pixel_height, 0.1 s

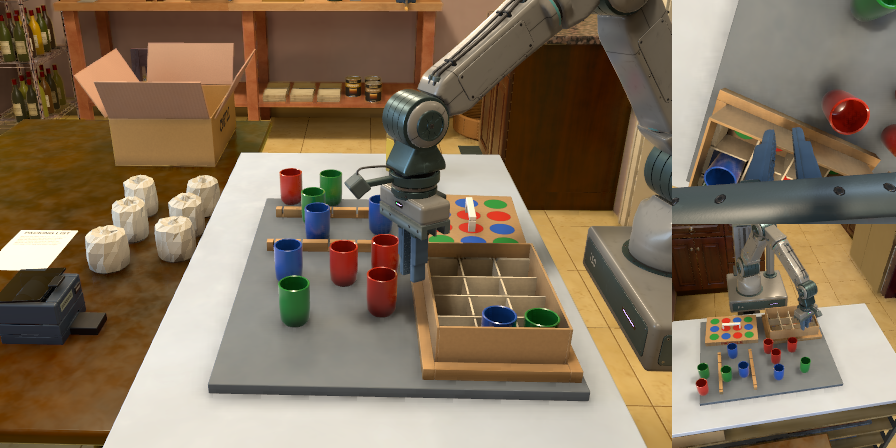R 109 500 890, 2 100 -4, -46 4 89, 17. Base. Camera 632, 0 43 90, 100 0 0

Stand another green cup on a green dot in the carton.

R374263131500509500500 B500500500
